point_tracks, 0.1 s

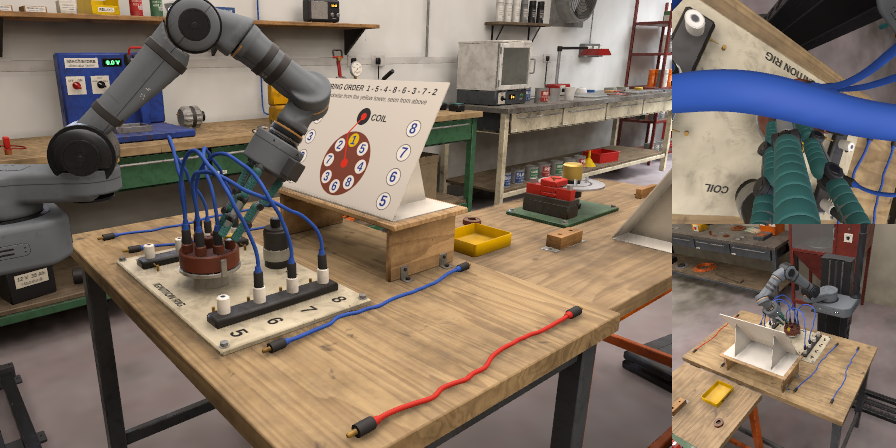R -206 11 1058, -53 85 5, -77 -45 -45, 26. Base. Camera 446, -1 -96 -29
0: (259.7, 175.0, 1.052)
1: (237.2, 234.1, 1.068)
2: (216.5, 223.3, 1.048)
base: (0.000, 0.000, 0.000)

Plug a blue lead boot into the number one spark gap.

0: (266.9, 161.7, 1.050)
1: (247.7, 222.6, 1.070)
2: (222.3, 209.6, 1.045)
